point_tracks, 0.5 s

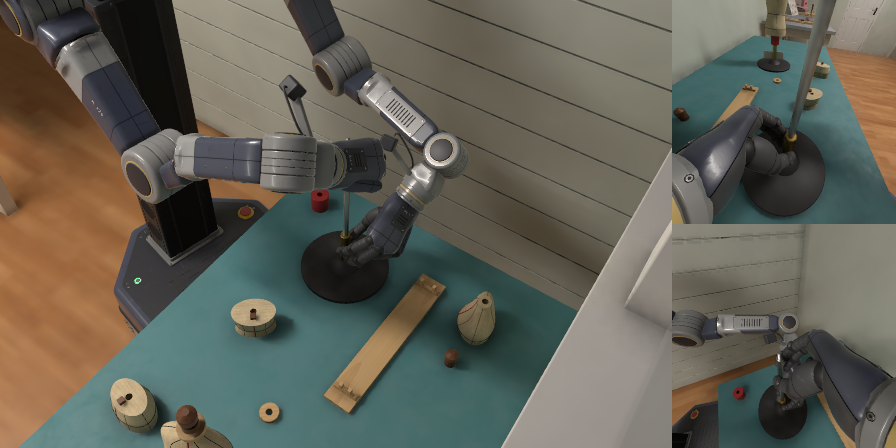R 19 -92 1016, -15 8 99, 97 -19 16, 13, tips 15 33 124, 24 60 126, 6 61 125, -10 40 66, -21 39 60. L 21 41 1178, -67 39 64, 18 -75 64, 11, tips 16 -33 125, 24 -59 125, 6 -59 125, -10 -43 56, -22 -41 51. Base. Camera 989, 1 -64 -77
0: (362.0, 148.3, 0.898)
1: (337.0, 165.2, 1.014)
2: (357.4, 161.5, 1.019)
3: (0.015, 0.033, 0.124)
4: (0.024, 0.060, 0.126)
5: (0.006, 0.061, 0.125)
6: (-0.010, 0.040, 0.066)
7: (-0.021, 0.039, 0.060)
10: (395.0, 219.5, 1.101)
11: (347.9, 239.1, 1.188)
12: (345.0, 252.3, 1.168)
13: (0.016, -0.033, 0.125)
14: (0.024, -0.059, 0.125)
15: (0.006, -0.059, 0.125)
16: (-0.010, -0.043, 0.056)
17: (-0.022, -0.041, 0.051)
base: (0.000, 0.000, 0.000)

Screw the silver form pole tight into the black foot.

0: (361.9, 149.4, 0.899)
1: (340.9, 165.4, 1.015)
2: (353.4, 163.2, 1.019)
3: (0.015, 0.038, 0.124)
4: (0.024, 0.052, 0.126)
5: (0.006, 0.053, 0.125)
7: (-0.021, 0.039, 0.059)
10: (395.7, 220.1, 1.100)
11: (348.8, 238.0, 1.189)
12: (345.3, 254.4, 1.165)
13: (0.016, -0.029, 0.125)
14: (0.024, -0.063, 0.125)
15: (0.006, -0.063, 0.125)
17: (-0.021, -0.041, 0.052)
